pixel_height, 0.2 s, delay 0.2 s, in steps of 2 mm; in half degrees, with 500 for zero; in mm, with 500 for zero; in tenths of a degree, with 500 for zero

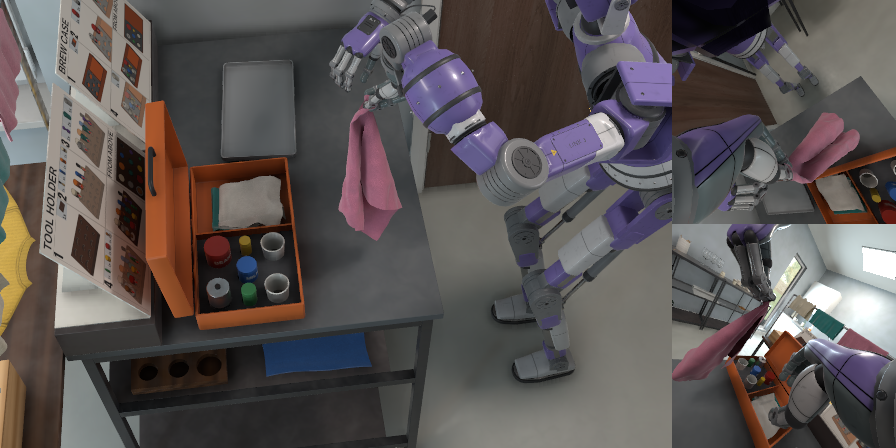R 19 1404 1375, -23 94 -25, -64 -34 -69, 41, tips 15 19 124, 21 75 126, 4 74 125, -12 75 122. L 49 1314 1223, -67 74 9, -71 -59 -38, 0, tips 14 -41 125, 18 -51 126, 4 -50 125, -12 -47 121. Base. Camera 2507, -1 81 58, 100 2 0

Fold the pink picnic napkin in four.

R355076552498505498499t500501500i501500500m500500500r500499500 Lt504476490i501514494m500506497r500500500
